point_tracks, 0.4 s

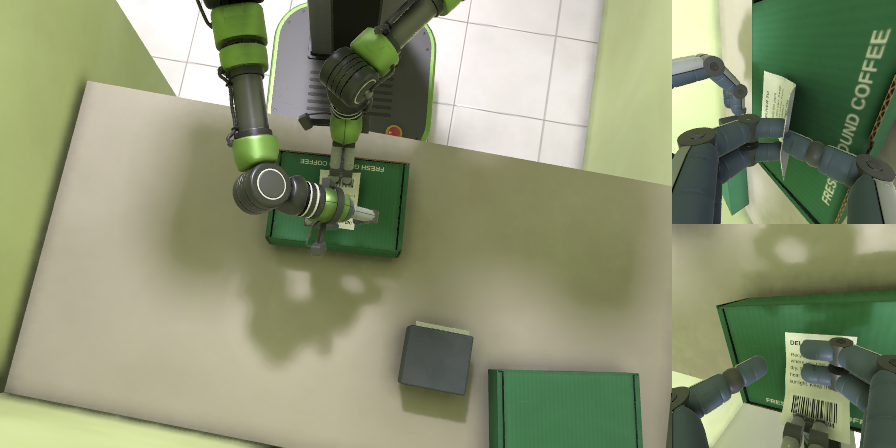R 22 -5 1281, 33 21 92, -94 -4 34, 26, tips 0 -22 129, 12 21 131, -12 21 130. L 10 -82 1307, -7 86 51, 7 -50 86, 0, tips 0 6 127, 12 -5 129, -12 -6 130. Base. Camera 1383, 0 -18 -98
0: (324.6, 204.9, 1.171)
1: (358.7, 220.8, 1.273)
2: (335.0, 219.9, 1.289)
3: (0.000, -0.022, 0.129)
4: (0.012, 0.021, 0.131)
5: (-0.012, 0.021, 0.130)
10: (345.5, 119.5, 1.246)
11: (340.5, 176.8, 1.316)
12: (339.8, 181.6, 1.298)
13: (0.000, 0.006, 0.127)
14: (0.012, -0.005, 0.129)
15: (-0.012, -0.006, 0.130)
base: (0.000, 0.000, 0.000)

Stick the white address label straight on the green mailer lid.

0: (334.3, 206.6, 1.202)
1: (367.7, 221.6, 1.304)
2: (344.5, 220.8, 1.320)
4: (0.012, 0.022, 0.131)
10: (342.8, 138.9, 1.221)
11: (340.2, 177.4, 1.325)
12: (339.2, 185.8, 1.313)
13: (0.000, -0.005, 0.121)
14: (0.012, 0.007, 0.120)
15: (-0.012, 0.008, 0.120)
